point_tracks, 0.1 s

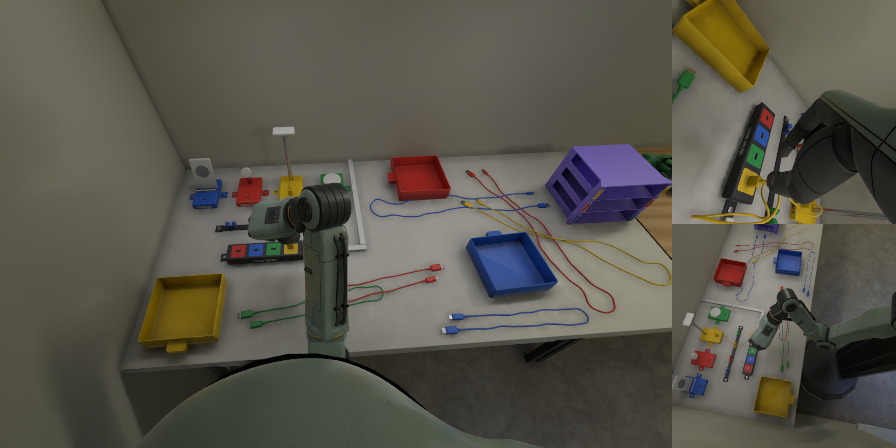R -129 33 735, 6 25 97, -99 -13 9, 12, tips 20 34 149, 20 78 150, 8 52 90, -13 49 80. Base. Head -17 51. Camera 720, 0 -62 -78
0: (265.8, 224.3, 0.619)
1: (286.3, 238.0, 0.734)
2: (273.1, 236.2, 0.737)
3: (0.020, 0.034, 0.149)
4: (0.020, 0.078, 0.150)
5: (0.008, 0.052, 0.090)
6: (-0.013, 0.049, 0.080)
base: (0.000, 0.000, 0.000)
head: (-0.298, 0.899)

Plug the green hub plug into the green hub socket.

0: (253.6, 233.7, 0.611)
1: (279.3, 248.2, 0.722)
2: (266.7, 244.4, 0.729)
5: (0.008, 0.053, 0.090)
head: (-0.295, 0.898)
